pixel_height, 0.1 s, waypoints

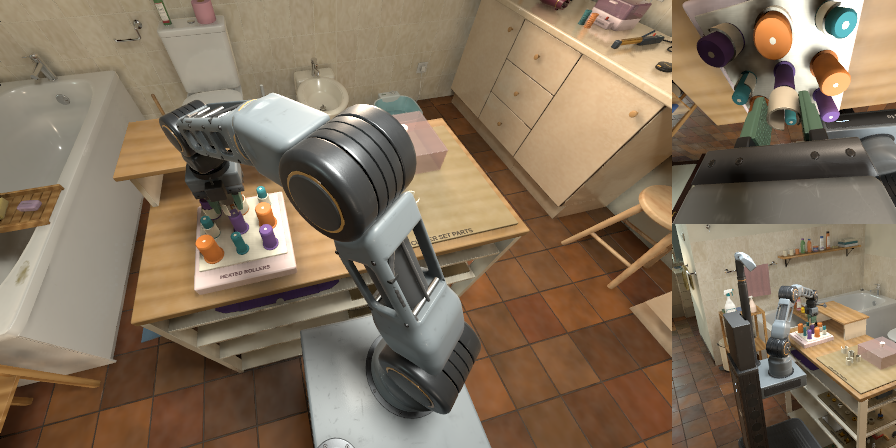R -237 474 391, 0 100 -1, 97 0 24, 36. Base. Camera 620, 0 82 57, 100 0 0

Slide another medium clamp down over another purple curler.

R229205133501501501464 B500500500
